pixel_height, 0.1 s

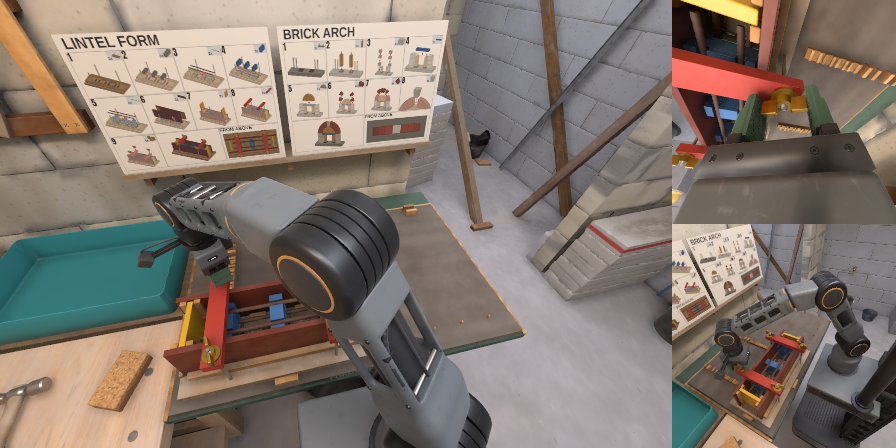R -261 490 363, 0 100 0, -62 0 79, 51. Base. Head -12 44. Camera 677, 0 69 72, 100 0 0

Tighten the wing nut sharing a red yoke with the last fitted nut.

R216269187500525500491
